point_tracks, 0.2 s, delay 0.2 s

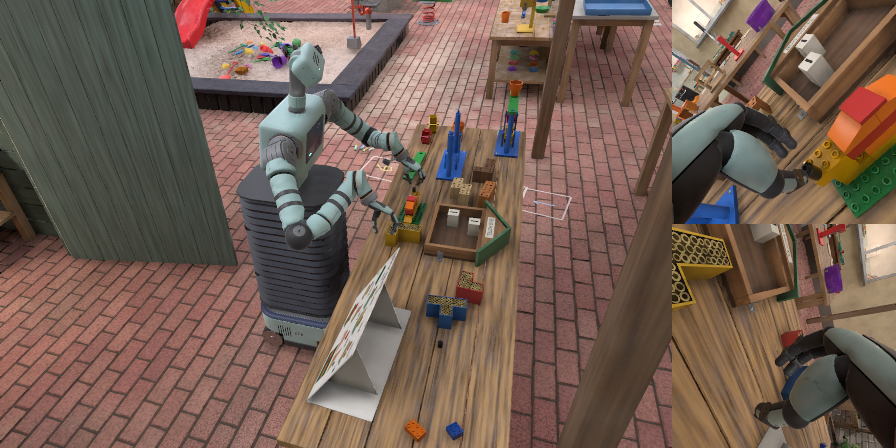R 171 24 1725, 1 98 22, 99 2 -15, 42, tips 13 12 104, 20 67 105, 5 67 105. L 328 -174 2039, 13 81 57, -92 -12 37, 23, tips 12 -22 104, 20 -57 105, 5 -57 105. Base. Camera 1946, -7 -80 -59
0: (383.8, 196.4, 1.699)
1: (374.6, 229.6, 1.730)
2: (392.3, 230.1, 1.720)
3: (0.013, 0.012, 0.104)
4: (0.020, 0.067, 0.105)
5: (0.005, 0.067, 0.105)
10: (412.3, 155.8, 1.971)
11: (408.4, 180.9, 2.047)
12: (418.4, 181.8, 2.031)
13: (0.012, -0.022, 0.104)
14: (0.020, -0.057, 0.105)
15: (0.005, -0.057, 0.105)
base: (0.000, 0.000, 0.000)

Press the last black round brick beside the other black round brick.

0: (378.3, 187.2, 1.618)
1: (368.7, 222.2, 1.649)
2: (387.1, 222.7, 1.640)
3: (0.012, 0.012, 0.104)
5: (0.005, 0.067, 0.106)
10: (421.0, 148.4, 1.936)
11: (415.8, 173.3, 2.018)
12: (426.5, 176.0, 1.991)
13: (0.013, -0.018, 0.104)
14: (0.020, -0.061, 0.105)
15: (0.005, -0.061, 0.105)
